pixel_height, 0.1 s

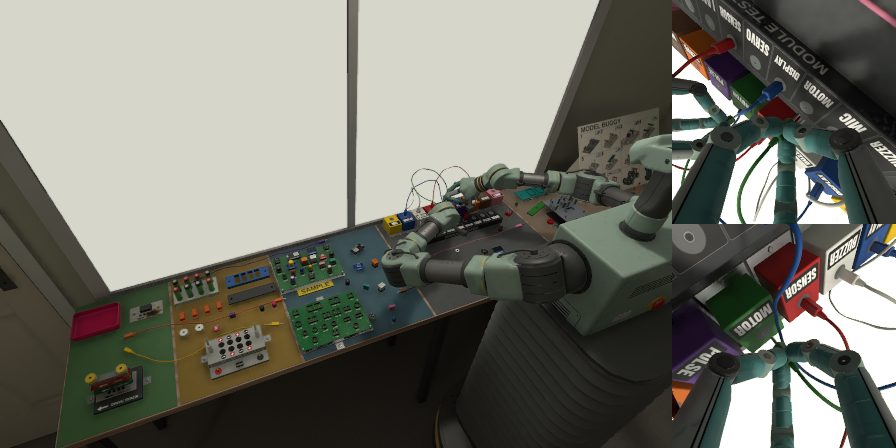R 428 1006 1261, -58 70 41, -58 -71 39, 3, tips 0 -6 143, 11 4 145, -11 3 145. L 377 1024 1140, 17 70 69, -13 71 -69, 4, tips 0 8 144, 11 -3 146, -11 -3 146. Base. Camera 1099, -1 67 74, 100 2 0

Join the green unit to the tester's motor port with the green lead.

R447196093500500500497t500505497i485495492m515494492 L439220076500500500501t500501499i478503487m523503487 B500500500
